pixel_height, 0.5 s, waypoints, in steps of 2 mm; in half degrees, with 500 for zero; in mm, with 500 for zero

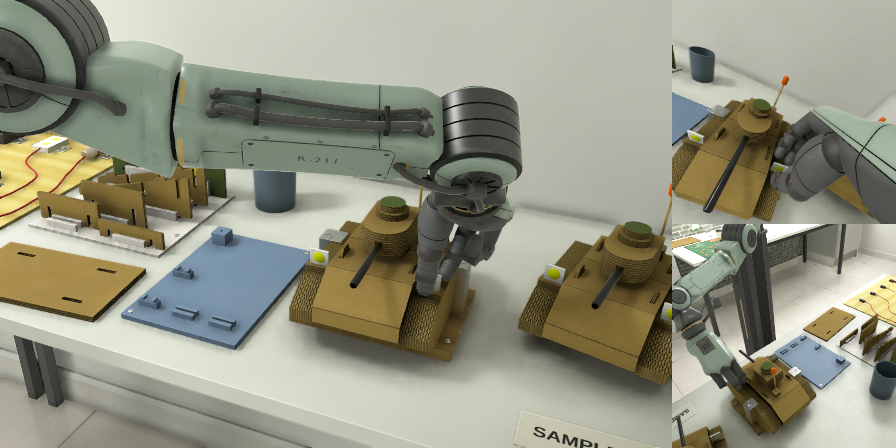R 120 403 654, -16 98 14, 48 -5 87, 20, tips 19 36 148, 30 76 150, 8 75 149, -13 49 76. Camera 1354, 1 47 88, 100 -2 0

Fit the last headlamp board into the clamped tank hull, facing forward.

R436241496500500500501t500499500i500500500m500500500r500499504
